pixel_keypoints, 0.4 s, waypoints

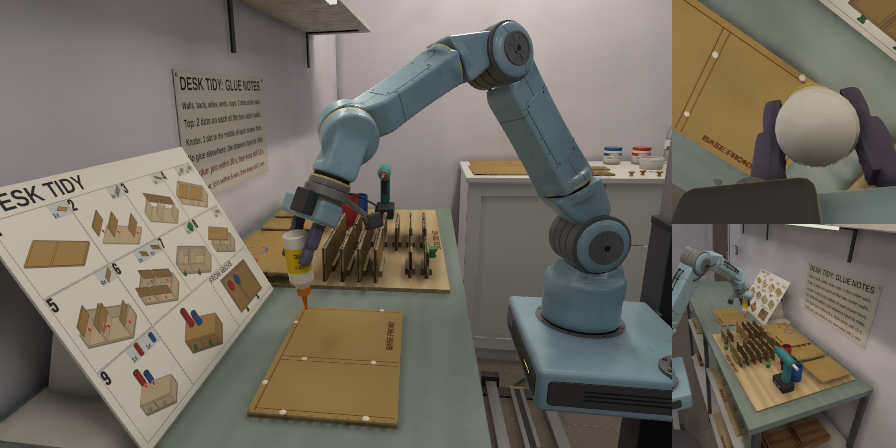R -47 48 702, -33 94 -1, -59 -20 78, 37. Base. Camera 1205, -3 -96 -26

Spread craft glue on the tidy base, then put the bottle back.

R512434541497550545478537538 B500500500
